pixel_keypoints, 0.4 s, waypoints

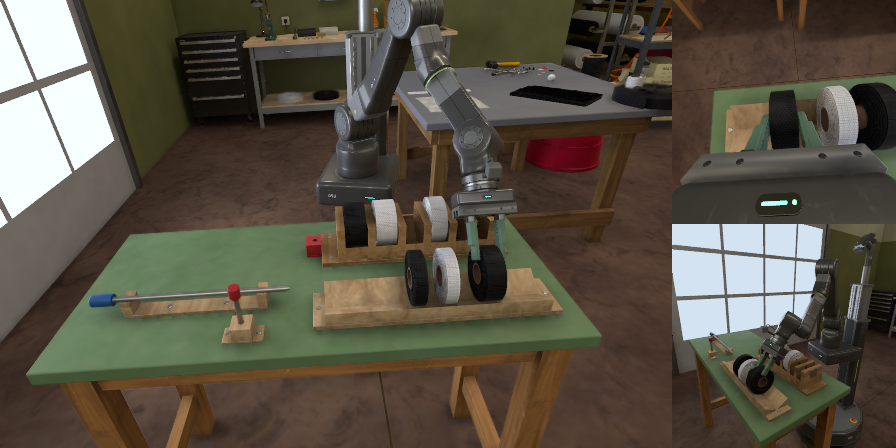R 294 57 778, 6 99 -11, -100 6 -1, 38. Base. Camera 580, -5 -86 -51

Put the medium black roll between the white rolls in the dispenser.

R642411497660501497635504497 B500500500
